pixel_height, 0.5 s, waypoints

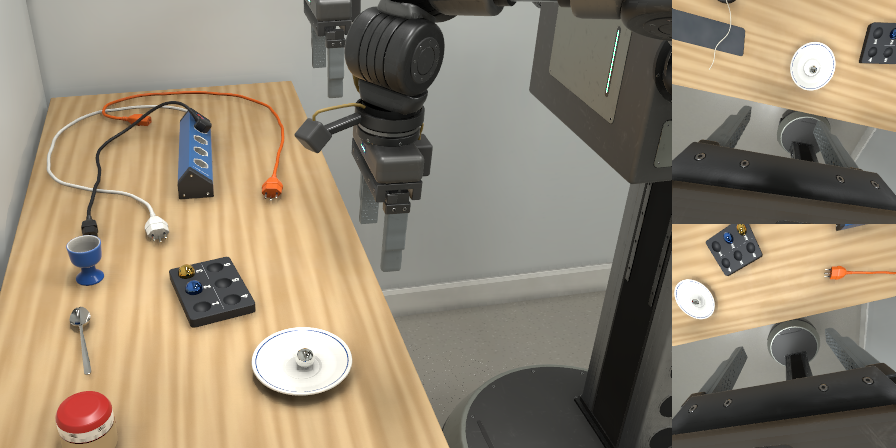R -11 409 1084, 0 100 0, -20 0 98, 110. L 50 462 730, -4 100 -1, -20 0 98, 88. Camera 702, 0 52 85, 100 0 0

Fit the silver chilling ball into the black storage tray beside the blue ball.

R326073293 L322308108497500518462
